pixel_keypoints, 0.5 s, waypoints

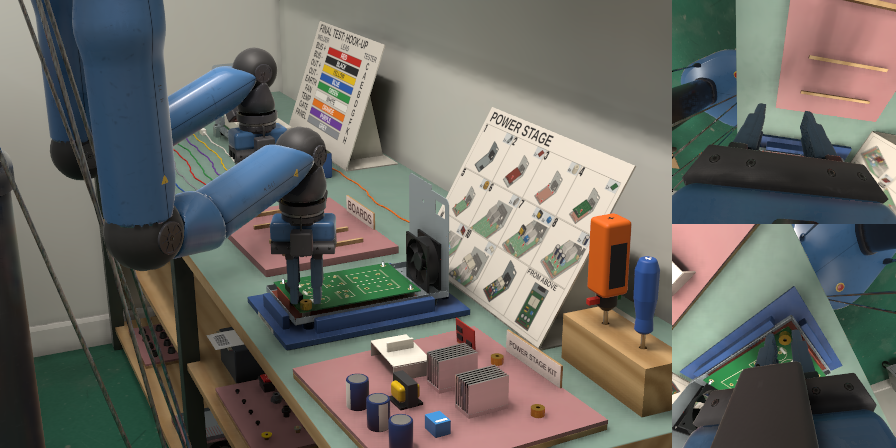R -46 106 1623, 3 94 33, -100 1 6, 23. L -131 -49 1870, 3 94 33, 93 -14 33, 50. Base. Camera 704, -3 -94 -33

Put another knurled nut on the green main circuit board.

R501488475518595485490607466 L421358500444453500406461500 B500500500
